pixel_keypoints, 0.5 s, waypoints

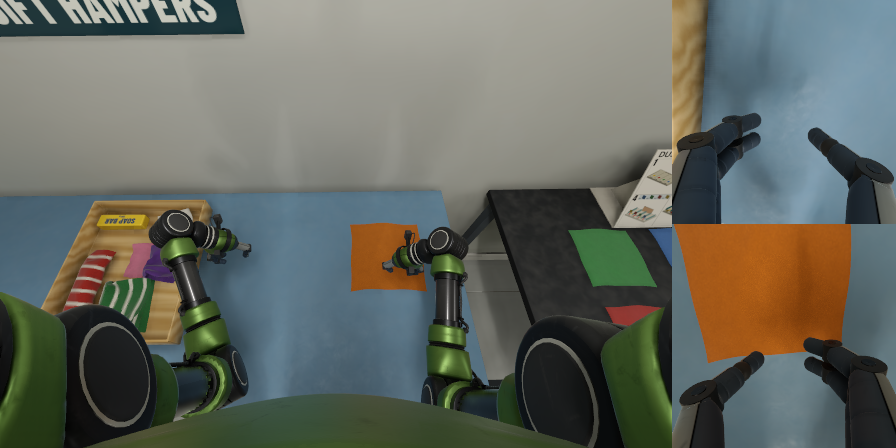R 205 145 894, 1 41 91, 100 -1 0, 42, tips 0 -30 146, 12 29 146, -12 29 146. L -314 98 863, 0 42 91, 99 -14 7, 50, tips 0 35 145, 12 -32 147, -12 -32 147. Base. Head 0 60. Camera 950, 0 -49 -87

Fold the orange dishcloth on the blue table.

R570549499551566499573566499t500500500i500500500m500500500 L382526500410543500384549500t500500500i500500500m500500500 B500467499 E500500
